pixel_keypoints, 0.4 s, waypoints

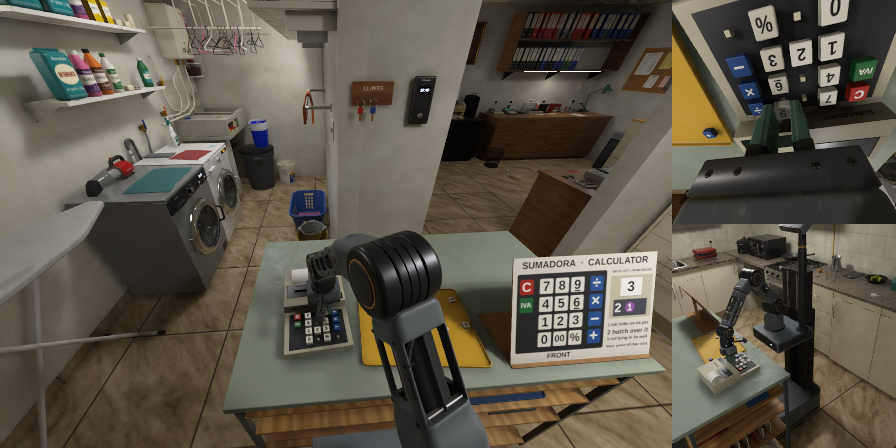R -37 262 737, 0 83 56, -99 8 -12, 18. Base. Camera 702, 0 -82 -57

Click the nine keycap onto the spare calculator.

R486586503490624503484626505 B500500500
